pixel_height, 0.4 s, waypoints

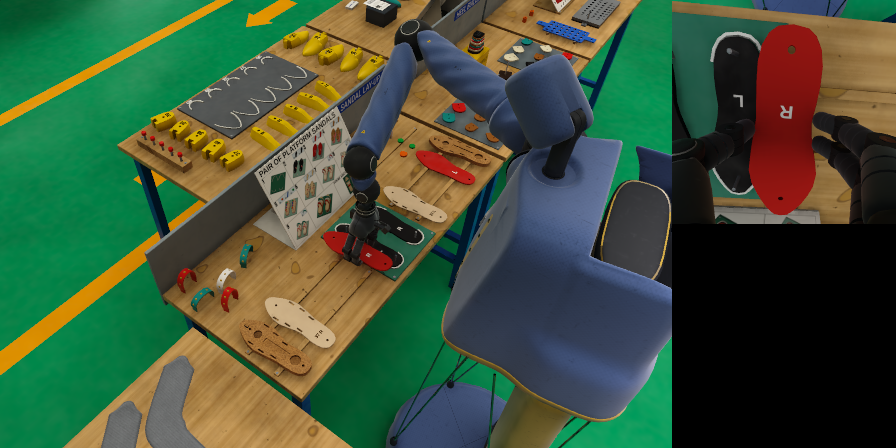R 91 1414 1159, 0 100 -1, -59 -1 -81, 65, tips 0 -44 176, 15 42 178, -15 45 178. Base. Camera 1484, 0 74 67, 100 0 0

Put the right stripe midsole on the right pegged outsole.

R390217077500501500485t500507499i500497499m500493499 B500500500
